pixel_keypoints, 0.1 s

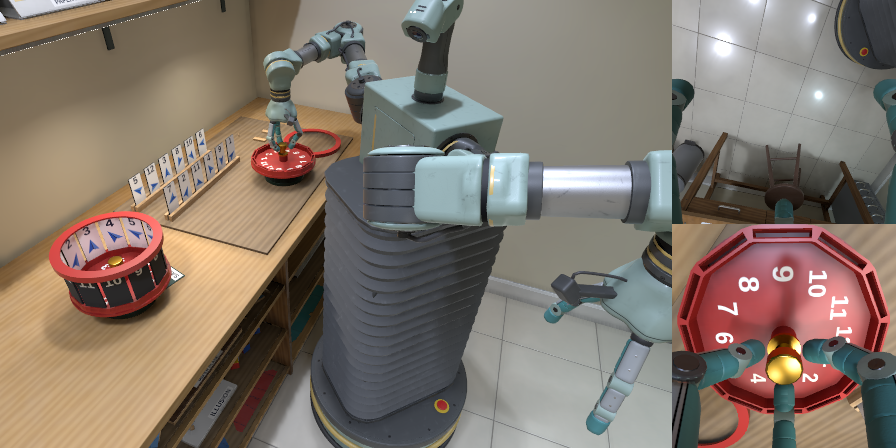R -169 -253 1366, -3 80 61, -99 -9 6, 35, tips 0 -26 146, 22 13 146, -22 13 147. L 315 163 495, -3 79 61, -43 -56 71, 142, tips 0 82 147, 71 -41 147, -71 -41 147. Base. Camera 759, 3 -79 -61

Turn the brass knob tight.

R445326500457379505436381495t500501500i500500500m500500500 L821601500716634500840803500 B500500500
